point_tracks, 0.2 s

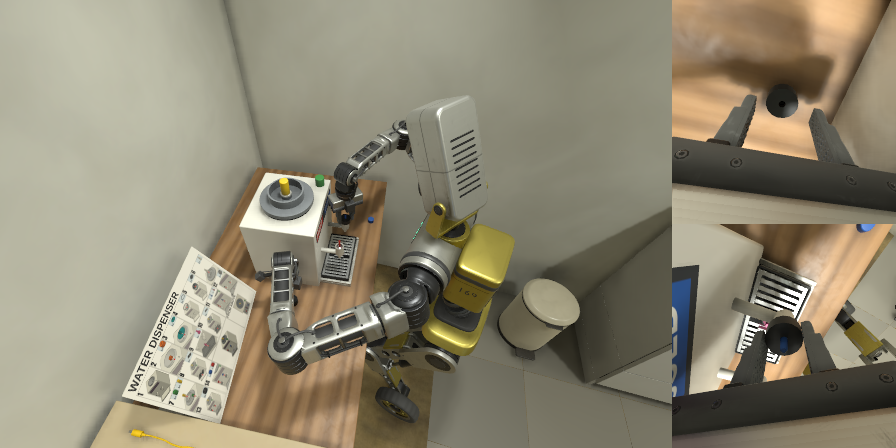R 34 -21 1174, 1 65 76, 92 -32 25, 38. L -157 249 1132, 1 65 76, 19 -75 64, 60. Base. Camera 1066, -1 -65 -76
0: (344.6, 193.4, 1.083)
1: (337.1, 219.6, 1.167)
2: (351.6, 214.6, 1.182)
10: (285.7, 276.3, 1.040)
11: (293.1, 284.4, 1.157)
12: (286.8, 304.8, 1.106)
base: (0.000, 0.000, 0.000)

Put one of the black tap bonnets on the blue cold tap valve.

0: (344.2, 193.8, 1.083)
1: (337.5, 217.3, 1.176)
2: (350.7, 217.3, 1.174)
